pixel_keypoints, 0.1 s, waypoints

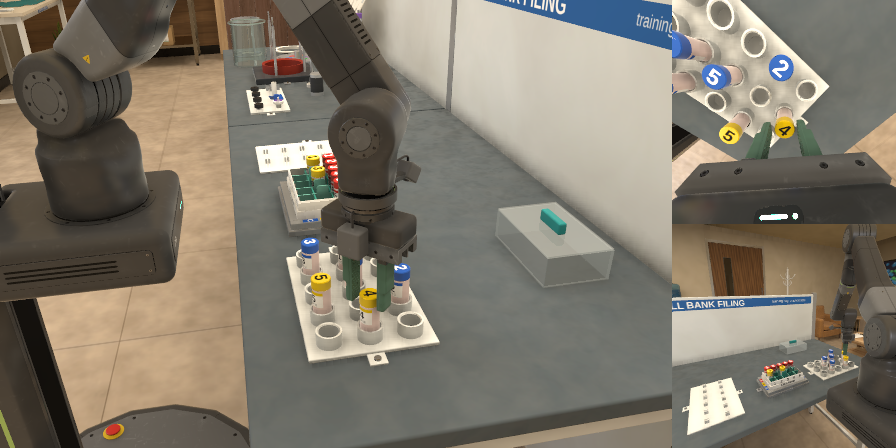R 42 92 757, 3 89 46, 82 24 -51, 35. Base. Camera 502, -3 -89 -46

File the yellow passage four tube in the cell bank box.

R532481499518598495545612504 B500499500
